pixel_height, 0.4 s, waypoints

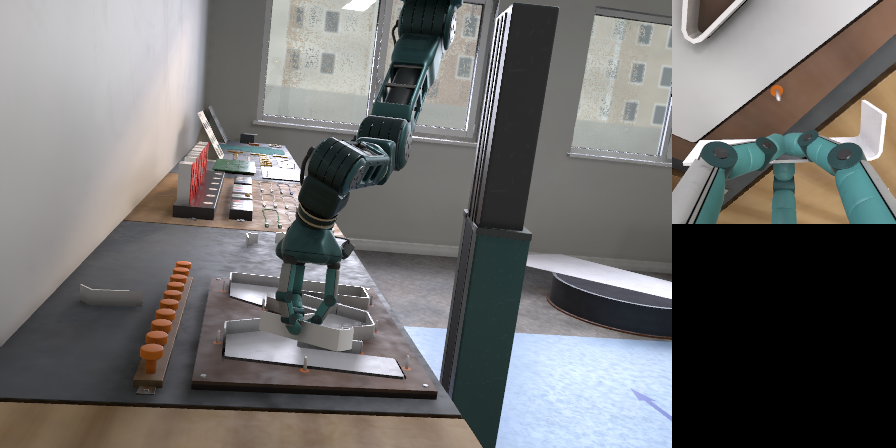R -17 331 920, -1 97 -25, 35 -23 -91, 0, tips 0 -6 151, 5 3 151, -9 5 152. Base. Camera 422, 2 19 98, 99 -11 0

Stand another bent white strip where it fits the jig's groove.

R353331082518437505551t500531474i462478458m541476457 B500500500
